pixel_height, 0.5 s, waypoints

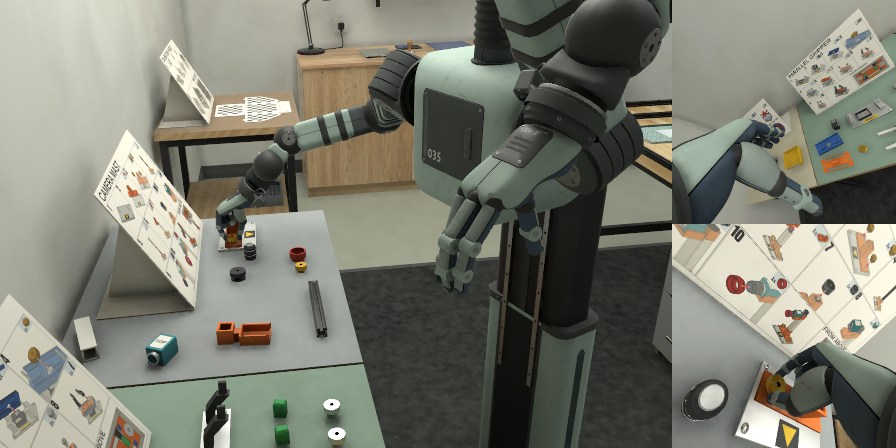R -267 679 1419, -1 100 0, -99 -1 15, 9, tips 8 24 104, 15 54 105, 6 38 52, -8 37 47. L 125 268 503, 0 100 0, 87 0 49, 81, tips 13 10 103, 18 -89 104, 3 -89 105, -11 -90 102. Base. Camera 710, -1 42 91, 100 3 0

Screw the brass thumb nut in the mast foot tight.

R231235031500501500507t501493500i500507500m500500501r500500500 L490258442 B500500500
